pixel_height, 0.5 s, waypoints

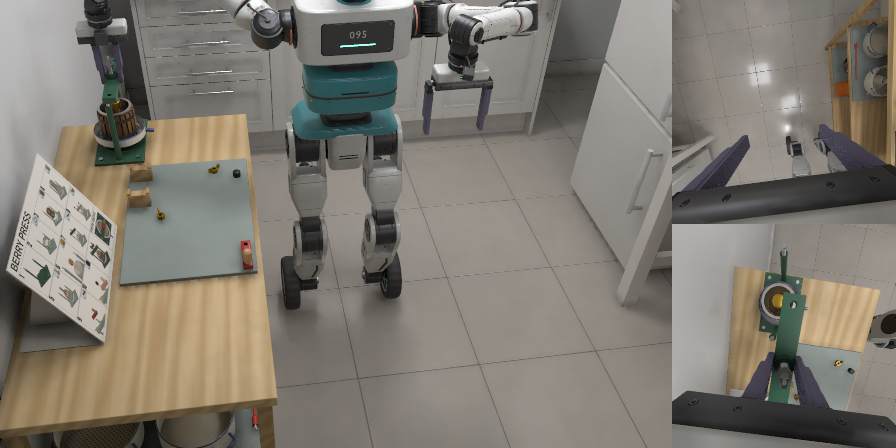R -611 1053 1815, 1 100 0, 99 -1 15, 36. L 309 1019 1544, 0 100 0, -99 0 -16, 128. Base. Camera 1354, 1 66 75, 100 -1 0

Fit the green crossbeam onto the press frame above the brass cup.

R105063287500500500485 L452125335 B500500500
